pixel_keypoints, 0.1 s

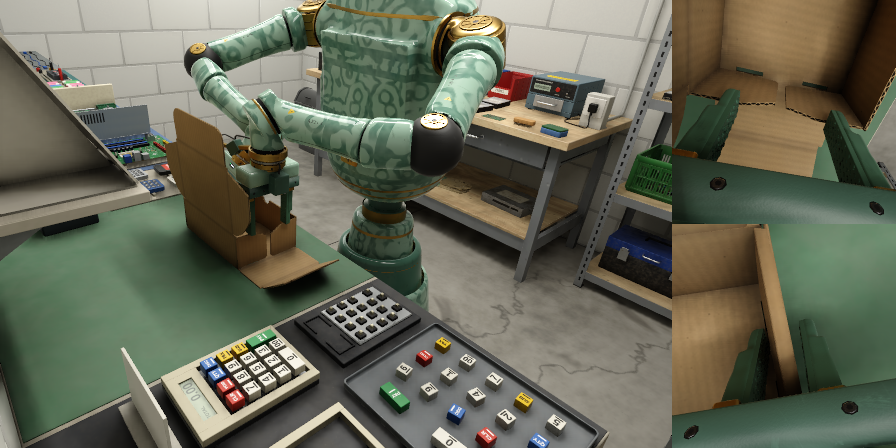R -284 -40 1048, -61 78 12, -63 -57 52, 26. L -132 -3 893, -7 88 48, 74 -28 61, 70. Base. Camera 504, 5 -88 -47

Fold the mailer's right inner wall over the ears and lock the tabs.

R405417506380486509371472505 L432419506452494508412515504 B500500500
